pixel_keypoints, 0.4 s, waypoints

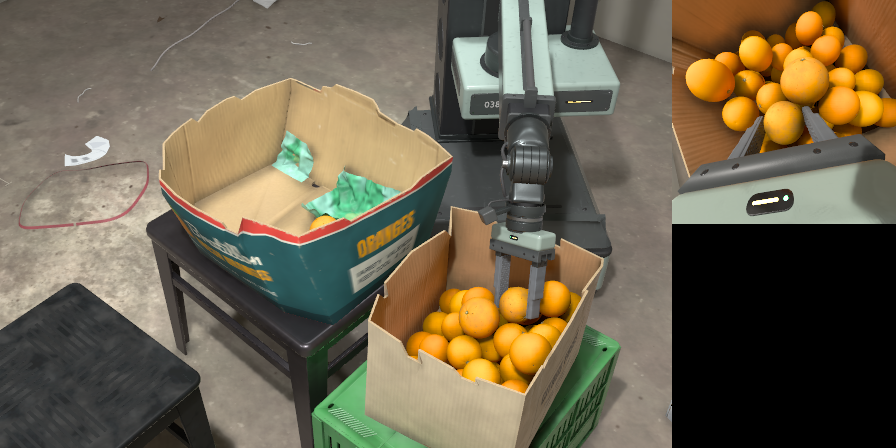R 327 148 1472, -4 98 22, -61 -20 77, 63. Camera 1563, -3 -75 -66

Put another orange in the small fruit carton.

R684524500702633493656608506
